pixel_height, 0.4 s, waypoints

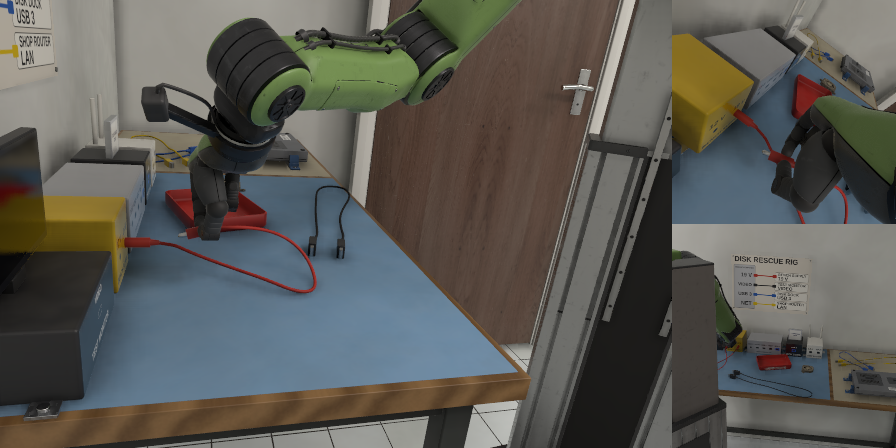R -130 211 526, -8 100 1, -37 -3 93, 0, tips 18 35 106, 19 56 108, 7 45 63, -10 42 56. Base. Camera 268, 3 33 95, 100 -10 0

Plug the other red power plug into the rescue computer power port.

R203236057500500500500t502515492i503485490m500500500r500500500 B508500471
